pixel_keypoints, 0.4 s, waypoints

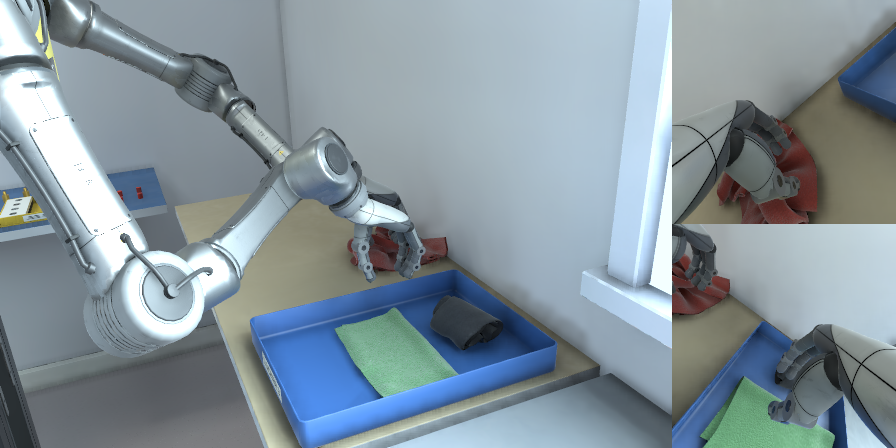R 85 77 1000, 8 92 38, 93 -20 30, 40, tips 14 22 134, 25 79 135, 6 79 135, -11 79 132. L 101 30 1262, 8 93 37, -97 15 -18, 40, tips 14 -23 134, 24 -79 135, 7 -79 135, -11 -79 131. Base. Camera 571, -6 -93 -37

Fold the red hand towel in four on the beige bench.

R545468500531573499565560501t500500500i500500500m500500500 L543476515531556515561548515t500500500i500500500m500501500
